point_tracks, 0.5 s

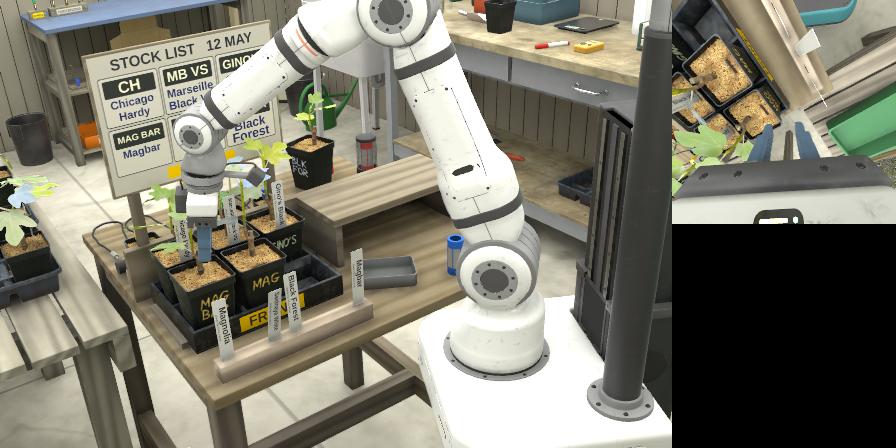R -224 41 1280, -6 86 51, 10 52 -85, 31. Base. Camera 822, -7 -89 -45
0: (202.2, 185.3, 1.218)
1: (205.1, 239.0, 1.302)
2: (203.5, 255.3, 1.258)
base: (0.000, 0.000, 0.000)

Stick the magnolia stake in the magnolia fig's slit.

0: (197.5, 187.8, 1.193)
1: (203.0, 248.1, 1.263)
2: (209.1, 258.2, 1.232)
